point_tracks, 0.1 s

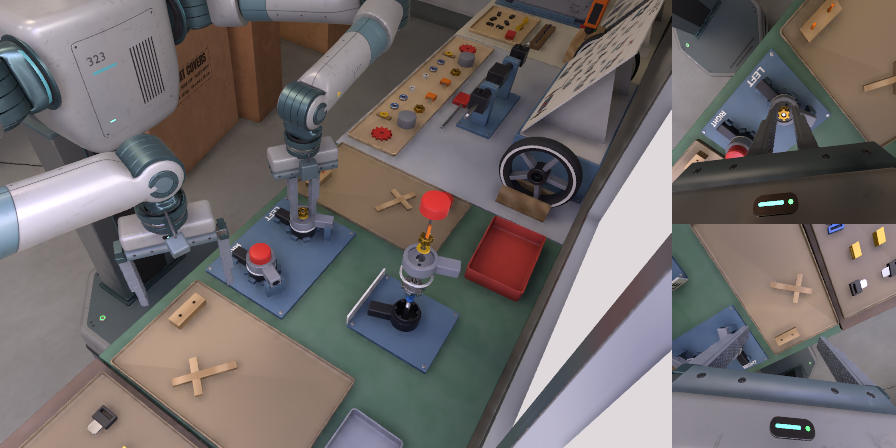R -249 103 831, -4 67 74, -94 22 -25, 128. L -70 -32 1059, -5 67 74, 94 -22 26, 29. Base. Camera 1642, 4 -67 -74
0: (170.9, 237.7, 0.743)
1: (229.7, 273.6, 0.850)
2: (139.4, 296.0, 0.813)
10: (302.1, 165.2, 0.970)
11: (313.1, 205.4, 1.065)
12: (291.3, 210.4, 1.053)
base: (0.000, 0.000, 0.000)

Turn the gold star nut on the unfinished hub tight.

0: (170.9, 237.9, 0.743)
1: (229.7, 273.7, 0.850)
2: (139.5, 296.2, 0.813)
10: (301.3, 165.7, 0.970)
11: (308.1, 201.4, 1.074)
12: (295.6, 215.3, 1.045)
